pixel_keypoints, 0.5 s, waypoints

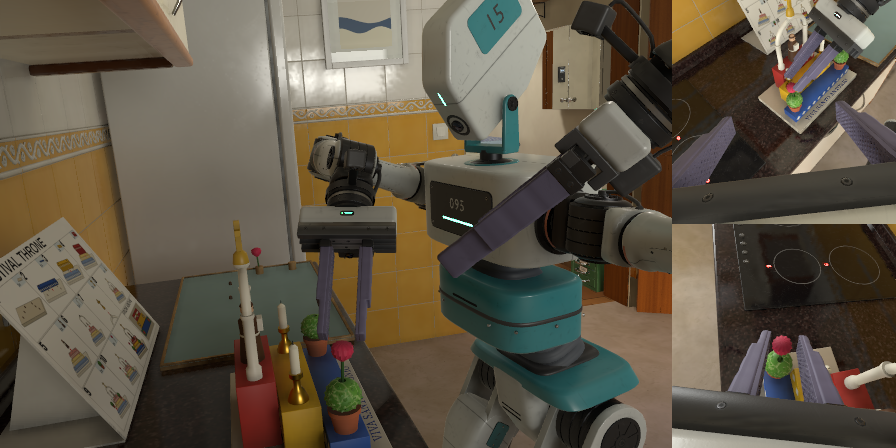R 7 126 661, -7 84 -54, -99 0 12, 34. L 136 14 525, -62 59 51, 48 -23 85, 128. Base. Camera 450, -8 -97 -22

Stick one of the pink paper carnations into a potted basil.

R511537474527671476482668476 L745398501657495501617553502 B500500500
